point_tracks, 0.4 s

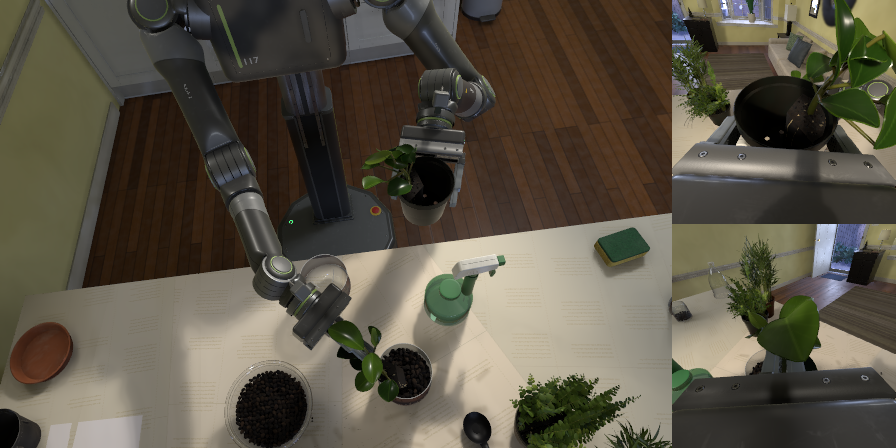R 49 224 821, 78 61 -16, -62 70 -36, 5. L 155 -50 826, -18 97 -18, -97 -14 22, 92. Camera 1052, -12 -50 -85
0: (310.5, 306.8, 0.841)
1: (367.2, 344.5, 0.826)
2: (358.6, 355.9, 0.817)
10: (432.4, 131.5, 0.848)
11: (391.2, 190.7, 0.838)
12: (454.9, 198.7, 0.814)

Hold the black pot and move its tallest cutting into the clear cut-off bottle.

0: (310.5, 306.7, 0.840)
1: (367.3, 344.2, 0.826)
2: (358.5, 356.0, 0.816)
10: (432.4, 131.5, 0.847)
11: (391.8, 190.7, 0.838)
12: (454.2, 198.7, 0.814)
